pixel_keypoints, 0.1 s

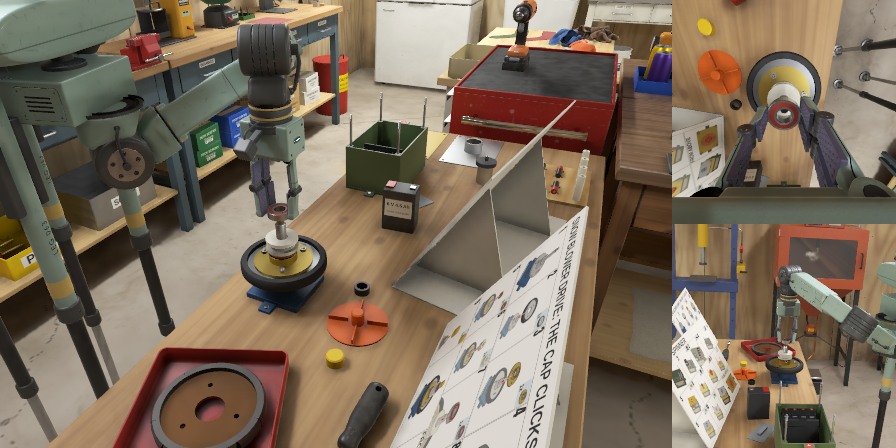R -94 -32 803, 2 85 53, -90 -22 38, 39. Base. Camera 570, -2 -85 -53

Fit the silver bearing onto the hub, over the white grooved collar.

R436371502455478504429468500 B500500500
